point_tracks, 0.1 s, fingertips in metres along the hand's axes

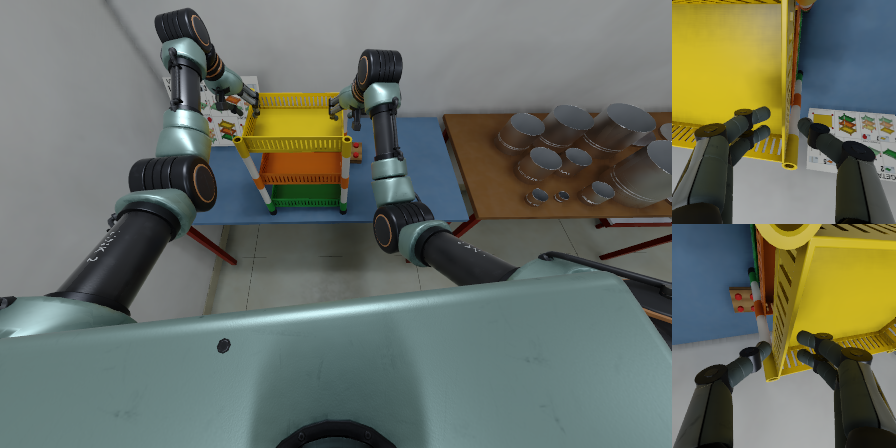R 23 -331 674, -27 -10 96, -96 4 -27, 28, tips 0 -23 146, 12 22 147, -12 22 147. L -268 -339 672, 13 15 98, -99 3 13, 30, tips 0 24 145, 12 -23 147, -12 -23 146. Base. Camera 866, 0 -45 -89
0: (357.3, 95.4, 0.559)
1: (350.1, 113.8, 0.680)
2: (335.0, 112.3, 0.667)
3 thumb: (0.000, -0.023, 0.146)
4 index: (0.012, 0.022, 0.147)
5 middle: (-0.012, 0.022, 0.147)
10: (220.3, 78.8, 0.554)
11: (238.0, 110.8, 0.675)
12: (253.6, 109.3, 0.668)
13 thumb: (0.000, 0.024, 0.145)
14 index: (0.012, -0.023, 0.147)
15 middle: (-0.012, -0.023, 0.146)
base: (0.000, 0.000, 0.000)

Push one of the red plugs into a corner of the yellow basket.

0: (358.0, 85.3, 0.537)
1: (350.4, 106.2, 0.658)
2: (334.8, 104.5, 0.645)
4 index: (0.012, 0.023, 0.146)
10: (213.5, 63.1, 0.522)
11: (231.7, 99.9, 0.643)
12: (251.3, 97.8, 0.636)
13 thumb: (0.000, 0.029, 0.145)
14 index: (0.012, -0.028, 0.147)
15 middle: (-0.012, -0.028, 0.146)
